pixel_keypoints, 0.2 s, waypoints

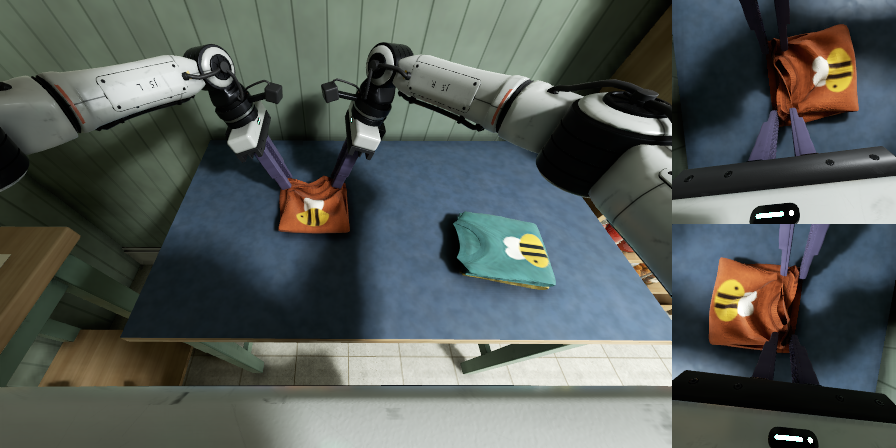R 4 -108 616, -33 58 75, -3 -80 60, 20. L -121 -106 615, 32 56 76, 3 80 -60, 20. Base. Head 0 54. Camera 479, 0 -58 -81

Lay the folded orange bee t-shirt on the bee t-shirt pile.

R520367506501436512500418509 L421369505449437510449420507 B500500500
